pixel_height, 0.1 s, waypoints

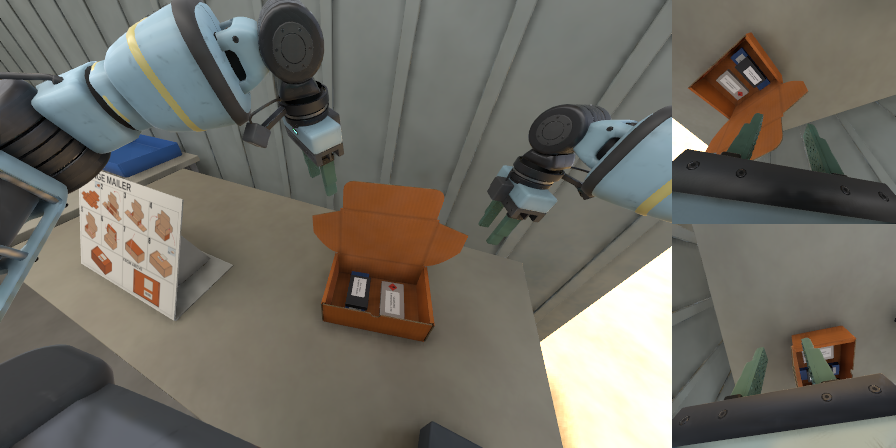R 328 316 357, -11 99 3, -19 1 -98, 46. L -26 205 375, 13 97 21, -51 -12 85, 54. Base. Camera 533, 0 64 77, 100 0 0

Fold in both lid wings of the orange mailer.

R489229217500501501500 L314176326501519502497 B500500500
